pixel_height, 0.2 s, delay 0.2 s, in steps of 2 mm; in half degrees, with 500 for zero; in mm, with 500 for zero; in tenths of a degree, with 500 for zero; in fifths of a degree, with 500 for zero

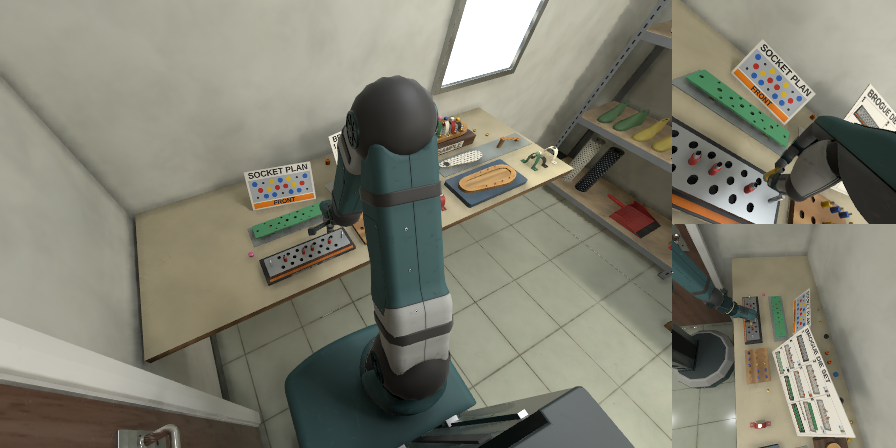R -24 705 542, 0 100 3, -27 -3 96, 1, tips 15 35 124, 16 58 125, 7 44 63. Base. Head -23 52. Camera 1621, 0 79 62, 100 0 0

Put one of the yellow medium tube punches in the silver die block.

R299238456499476501499t501507498i501494498m500500499 B500500500 E501500
